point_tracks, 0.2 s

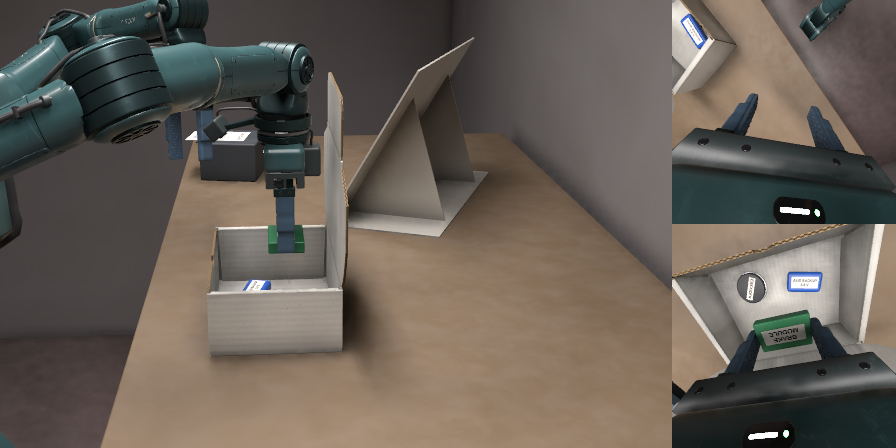R -64 12 1222, 0 95 30, -7 -30 95, 69. L -219 -108 1453, 3 99 13, -67 -8 74, 70. Base. Camera 500, 0 -95 -31
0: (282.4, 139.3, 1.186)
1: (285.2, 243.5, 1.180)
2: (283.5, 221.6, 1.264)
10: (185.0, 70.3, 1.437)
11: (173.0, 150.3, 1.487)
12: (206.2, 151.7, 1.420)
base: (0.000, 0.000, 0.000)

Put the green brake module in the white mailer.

0: (283.2, 181.3, 1.200)
1: (285.7, 283.1, 1.199)
2: (284.2, 261.4, 1.274)
10: (185.6, 70.5, 1.437)
11: (173.6, 150.5, 1.486)
12: (206.7, 152.0, 1.419)
